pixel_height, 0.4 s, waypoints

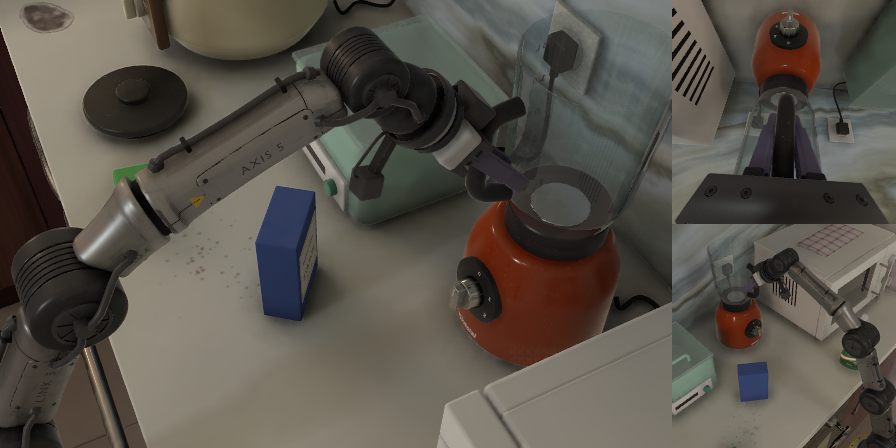R 169 582 583, 62 73 27, -41 0 91, 20. Camera 867, 0 75 66, 100 0 0

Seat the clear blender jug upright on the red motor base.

R507171284500500500540
